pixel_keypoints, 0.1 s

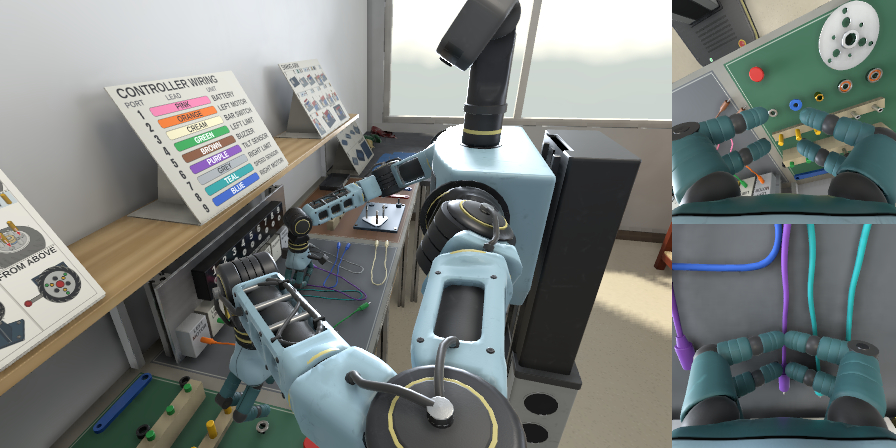R -113 190 1140, -2 89 46, -31 43 -85, 0, tips 19 -6 110, 19 7 109, -19 9 110, -19 -9 110. L -103 272 566, 3 90 44, -64 36 -68, 26, tips 19 21 109, 19 -21 109, -19 -21 109, -19 21 109. Base. Camera 660, -4 -90 -44

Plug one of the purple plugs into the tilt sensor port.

R462541500464587500462593500t500502498i500496496m500494496r500505496 L423674500420780497445745503t500500500i500500499m500500500r500500500 B500500500
